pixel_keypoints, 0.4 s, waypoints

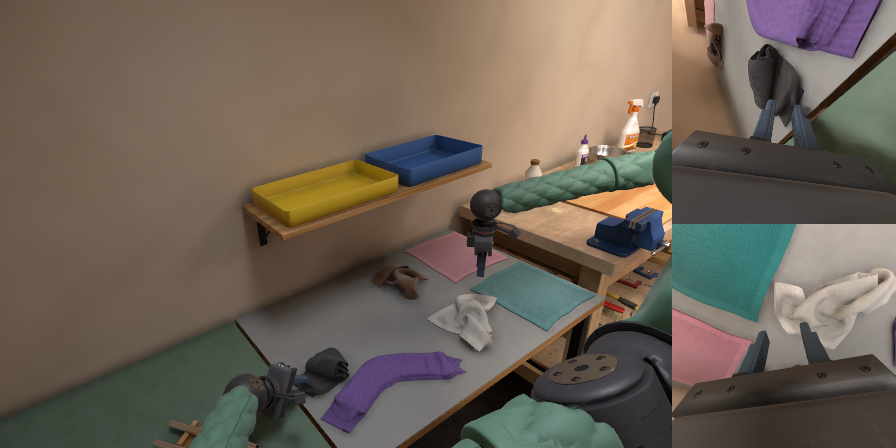R 438 133 1331, 6 90 43, -26 43 -86, 44. L -87 396 1076, 48 21 85, -26 96 -9, 24. Camera 856, -6 -90 -43

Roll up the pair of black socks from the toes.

R645511499642556500643572499 L429750482455759482462728484
